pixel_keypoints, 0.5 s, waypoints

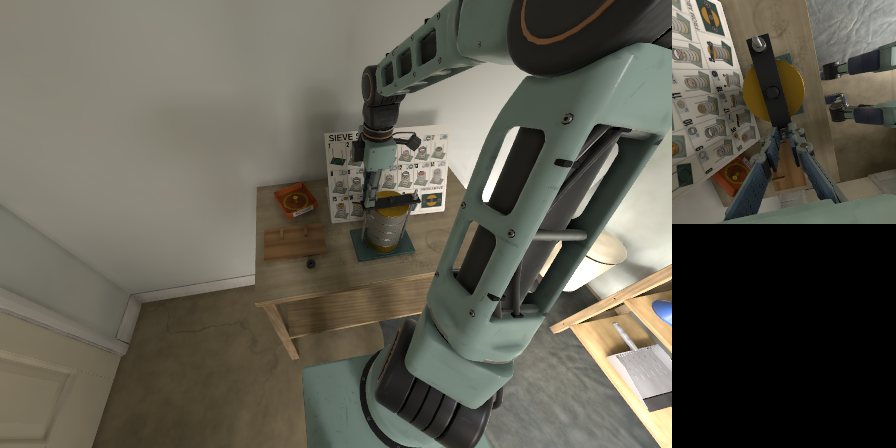R 87 -72 675, 0 64 77, 19 75 -63, 17. Base. Head -10 50. Camera 692, 0 -64 -77

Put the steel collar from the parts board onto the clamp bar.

R537402501529448509534469492 B500500500
